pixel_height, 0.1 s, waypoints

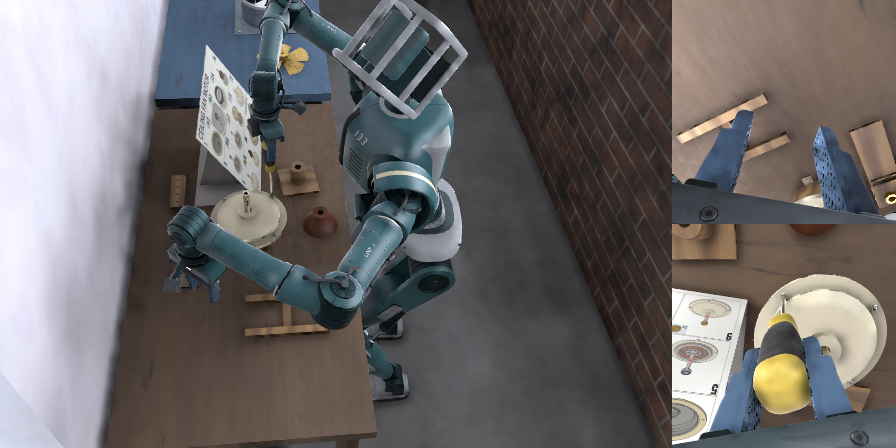R -141 1105 1168, -1 100 0, 44 0 -90, 29. L -245 1090 732, 0 100 1, -82 -1 57, 46. Base. Camera 1371, 2 76 64, 100 -3 0

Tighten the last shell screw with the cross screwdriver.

R268151266500419501471 L203289282 B500500500
